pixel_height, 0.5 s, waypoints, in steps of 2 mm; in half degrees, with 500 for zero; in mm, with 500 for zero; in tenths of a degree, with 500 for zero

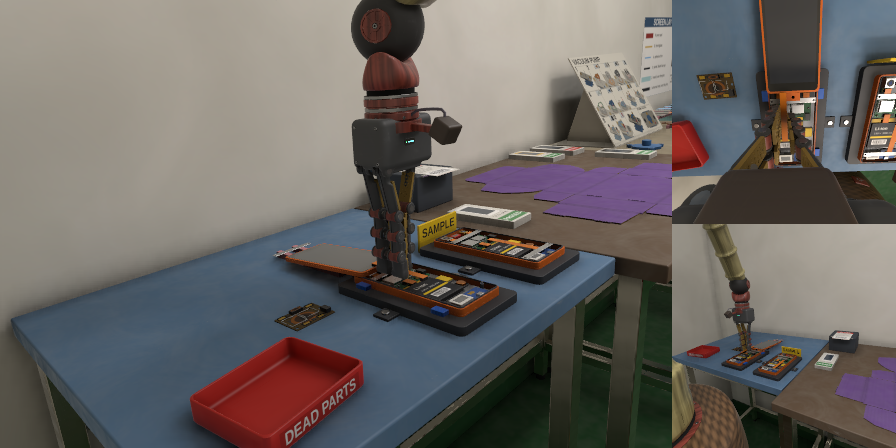R 60 236 632, -1 100 0, 73 1 68, 9. Base. Camera 1088, -2 28 96, 100 8 0

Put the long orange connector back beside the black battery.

R441260425500499499497 B500500500
